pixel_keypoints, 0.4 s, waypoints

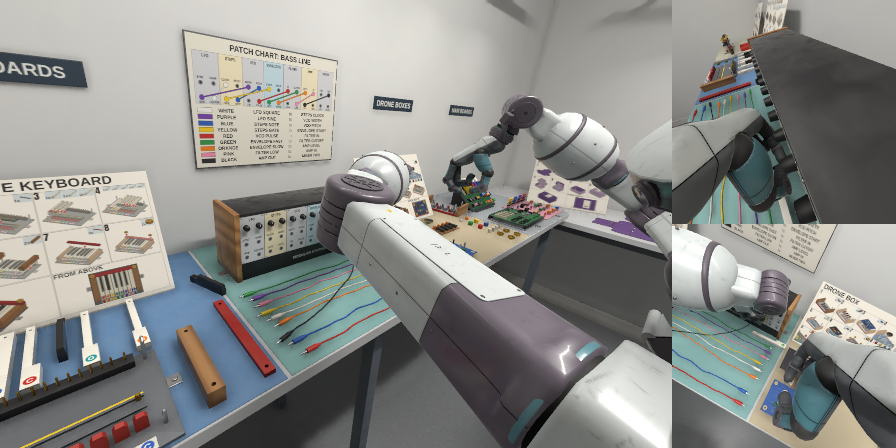R 376 -85 872, -5 99 10, -69 -11 72, 8, tips 24 38 133, 26 78 135, 9 54 93. L 38 37 984, -15 76 63, 76 -31 56, 0, tips 23 -46 133, 28 -68 136, 9 -56 78. Base. Camera 450, 7 -93 -36

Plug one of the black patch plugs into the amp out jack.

R631392501633455497621455504t500499500i500501500m500500500 L516471506511513506506516506t506472482i506527479m500500500 B500500500
